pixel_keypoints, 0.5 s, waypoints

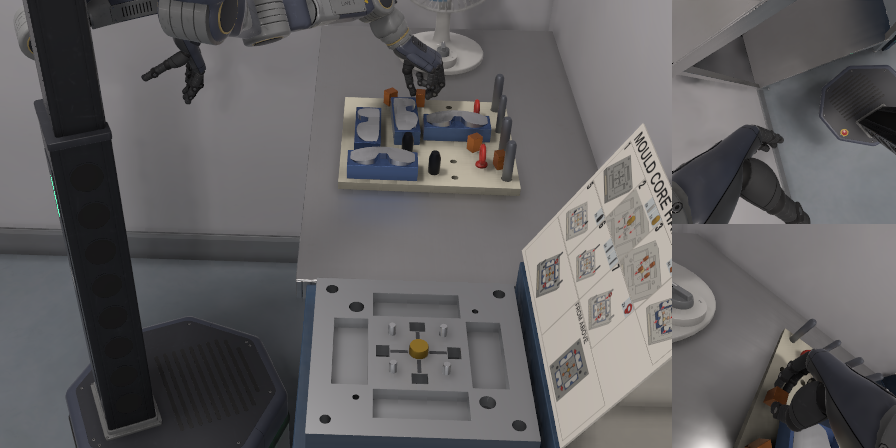R 190 -294 2052, -1 79 62, 99 8 -9, 16, tips 15 29 125, 24 60 126, 6 61 125, -10 40 66, -21 39 59. L -367 -299 2033, -68 65 34, -64 -30 -70, 96, tips 15 12 123, 21 -106 124, 4 -106 125, -13 -107 122, -28 -104 102. Base. Camera 1087, 1 -79 -62

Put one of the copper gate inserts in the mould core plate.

R589212492580287491589288492t502520494i498490497m500491496r500500495l501501496 L367237500312279500353311500 B500500500
